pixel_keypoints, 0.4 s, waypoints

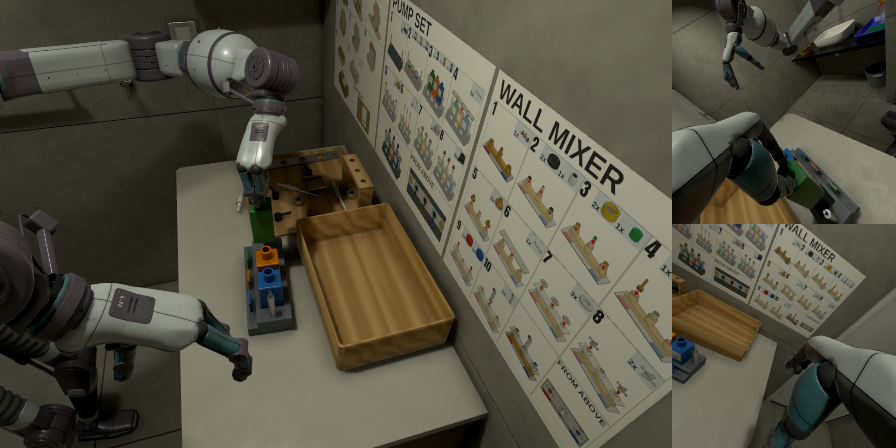R -195 178 533, -2 72 69, 99 -7 10, 119, tips 21 -14 152, 30 130 154, 6 130 154. L -165 -64 908, -2 75 66, 10 -66 74, 6, tips 22 -40 153, 23 -78 154, 9 -55 79. Camera 1711, 2 -72 -69

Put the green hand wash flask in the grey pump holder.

R320625500t500500500i500500500m500500500 L420418547427479540425487546t504478493i503521493m500500500
